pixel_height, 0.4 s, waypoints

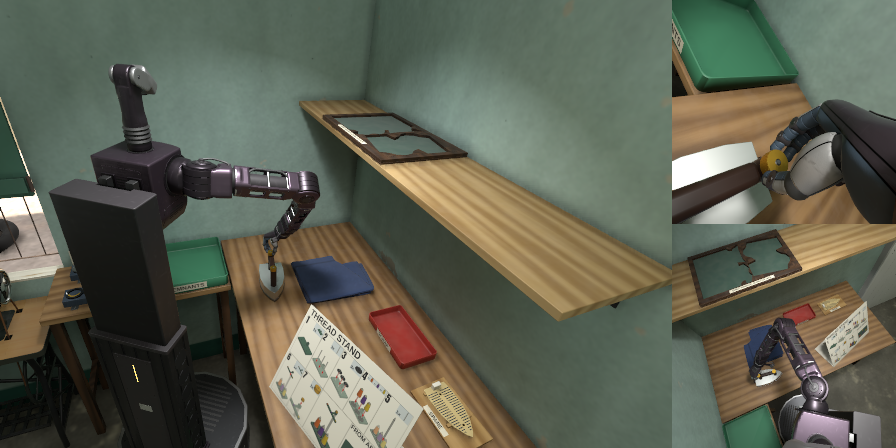R -197 909 1262, 0 100 1, -77 -1 63, 18, tips 13 23 105, 20 54 106, 5 53 105, -8 34 48, -18 34 43. Base. Camera 1048, 4 51 86, 100 -8 0

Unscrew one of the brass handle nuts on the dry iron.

R270250138499398499485t500515496i499491498m500495498r499501499l500500500 B500500500
